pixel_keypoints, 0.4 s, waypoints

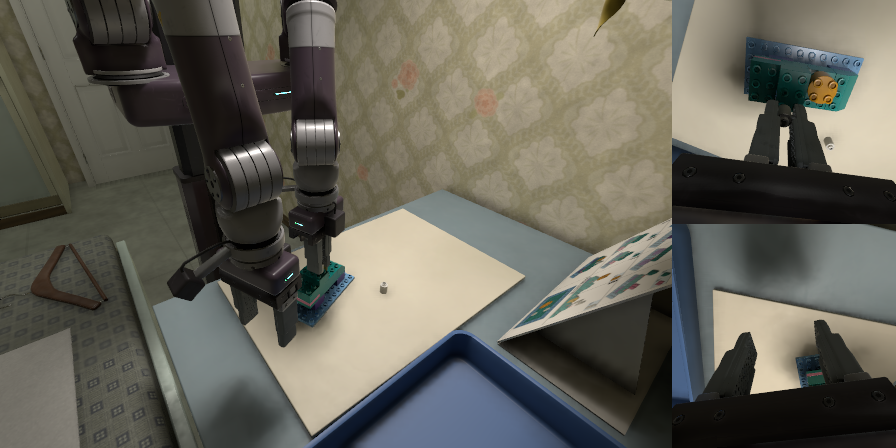R -96 139 455, -1 85 53, -85 -28 44, 60. L -32 70 595, -1 85 53, 54 -44 72, 14. Base. Camera 1269, 1 -85 -53

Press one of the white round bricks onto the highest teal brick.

R421544500 L479471500484552491477561508 B500500500
